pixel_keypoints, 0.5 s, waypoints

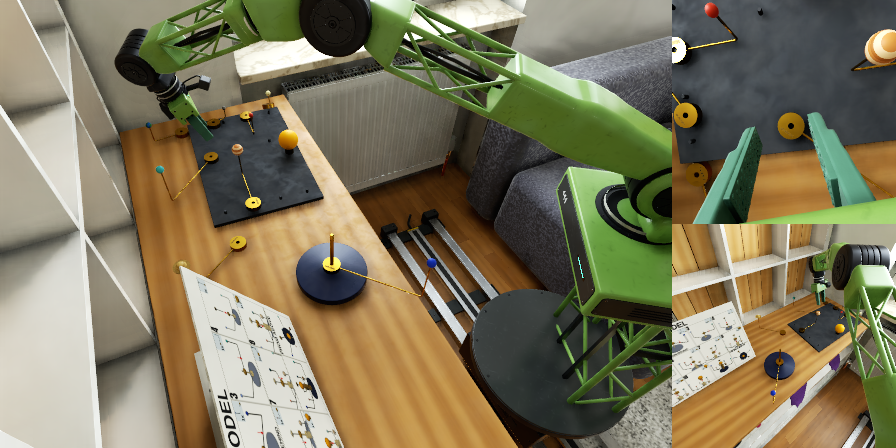R -337 -239 1118, 33 49 81, 45 67 -59, 45. Base. Camera 786, 1 -66 -75

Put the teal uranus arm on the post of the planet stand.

R351356560 B500500500
